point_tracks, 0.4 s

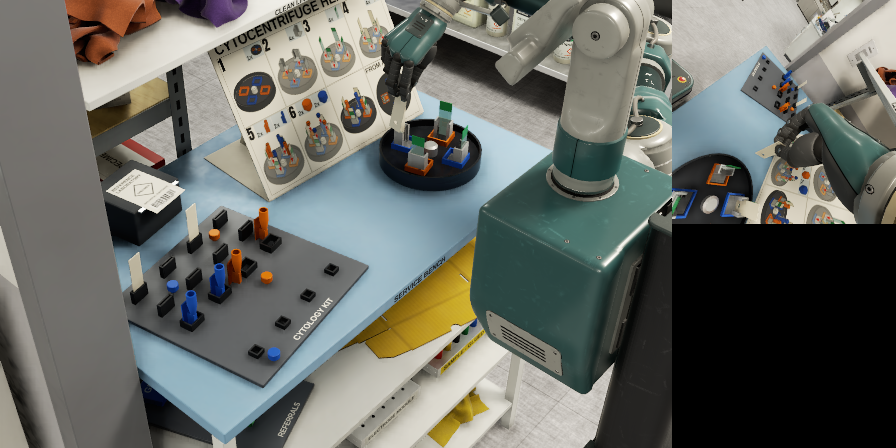R 117 -229 1687, -18 71 68, -65 43 -63, 0, tips 15 41 124, 23 54 125, 7 53 125, -10 42 57, -22 41 52. Base. Camera 1113, 0 -77 -64
0: (420.0, 30.9, 1.605)
1: (406.6, 87.7, 1.693)
2: (399.6, 91.8, 1.681)
3: (0.015, 0.041, 0.124)
4: (0.023, 0.054, 0.125)
5: (0.007, 0.053, 0.125)
6: (-0.010, 0.042, 0.057)
7: (-0.022, 0.041, 0.052)
base: (0.000, 0.000, 0.000)

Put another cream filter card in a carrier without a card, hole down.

0: (451.4, 43.5, 1.650)
1: (434.2, 98.7, 1.736)
2: (429.7, 103.5, 1.722)
3: (0.016, 0.047, 0.122)
4: (0.023, 0.050, 0.124)
5: (0.006, 0.050, 0.124)
6: (-0.011, 0.042, 0.057)
7: (-0.021, 0.040, 0.053)
